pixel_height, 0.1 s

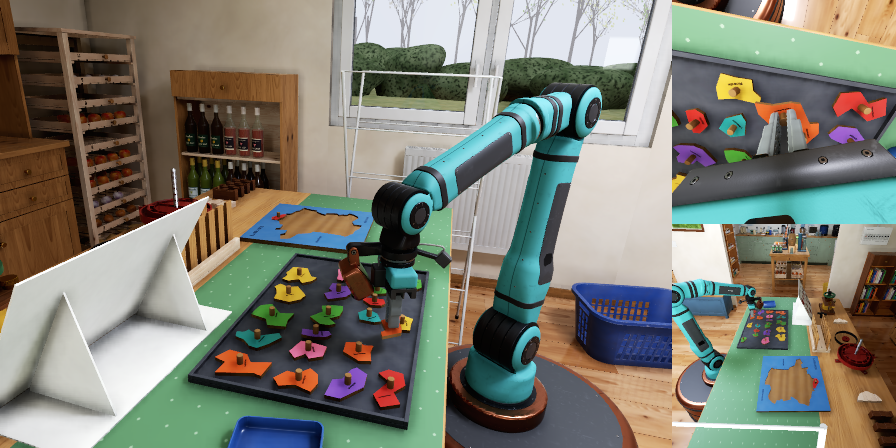R 126 457 750, 1 100 0, 14 0 -99, 10. Camera 527, 1 33 94, 100 -4 0

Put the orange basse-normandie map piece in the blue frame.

R378299081500504500490
